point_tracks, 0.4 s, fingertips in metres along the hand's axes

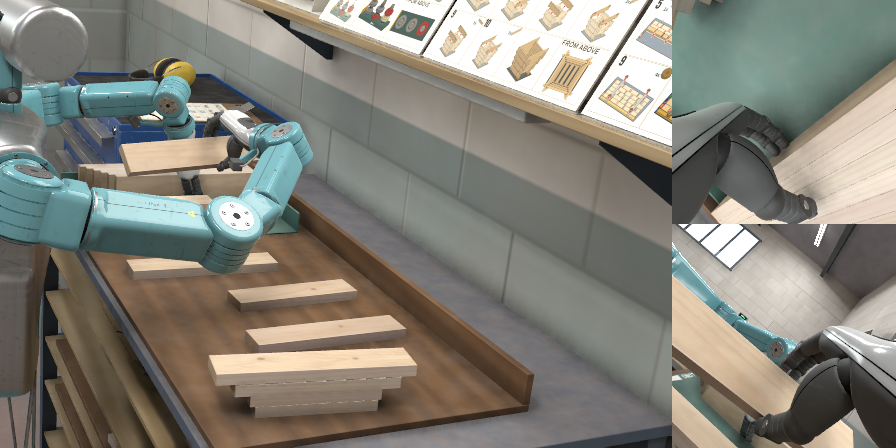R -228 -141 1968, -51 44 74, -34 -89 29, 51, tips 15 13 124, 21 79 125, 4 80 125. L -339 -102 2282, -17 32 93, -44 -87 22, 63, tips 15 -8 125, 21 -86 125, 4 -86 125. Base. Camera 696, 10 -95 -31
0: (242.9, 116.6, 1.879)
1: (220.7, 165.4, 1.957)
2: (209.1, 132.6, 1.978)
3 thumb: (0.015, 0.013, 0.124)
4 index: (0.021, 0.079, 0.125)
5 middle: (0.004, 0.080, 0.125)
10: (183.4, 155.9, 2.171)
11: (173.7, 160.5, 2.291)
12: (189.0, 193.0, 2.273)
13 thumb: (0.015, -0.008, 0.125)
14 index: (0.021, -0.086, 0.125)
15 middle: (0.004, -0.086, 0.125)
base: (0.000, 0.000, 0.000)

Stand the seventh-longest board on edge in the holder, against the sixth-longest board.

0: (252.5, 119.6, 1.873)
1: (225.8, 160.4, 1.958)
2: (217.2, 133.0, 1.970)
3 thumb: (0.018, 0.053, 0.112)
4 index: (0.020, 0.053, 0.119)
5 middle: (0.005, 0.064, 0.121)
10: (183.4, 156.2, 2.172)
11: (173.8, 161.0, 2.292)
12: (188.8, 192.7, 2.275)
14 index: (0.021, -0.084, 0.125)
15 middle: (0.004, -0.085, 0.126)
